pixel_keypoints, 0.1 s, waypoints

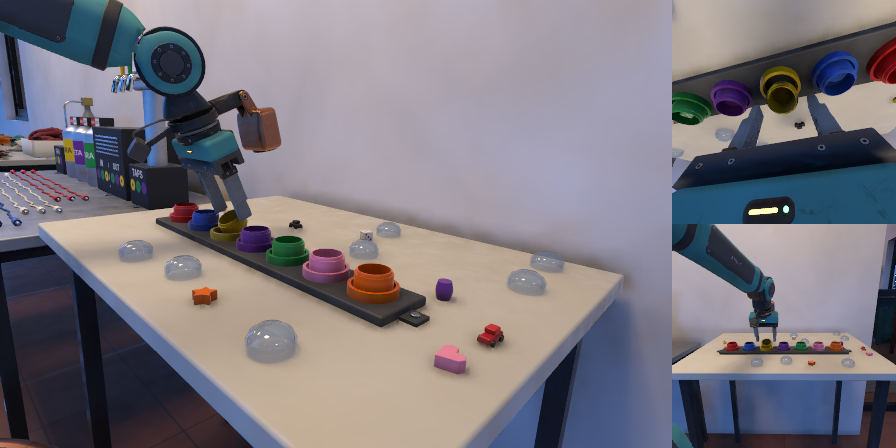R -168 -26 650, 24 84 48, -70 -19 68, 62. Camera 191, 4 -97 -23

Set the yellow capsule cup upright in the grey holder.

R364383505
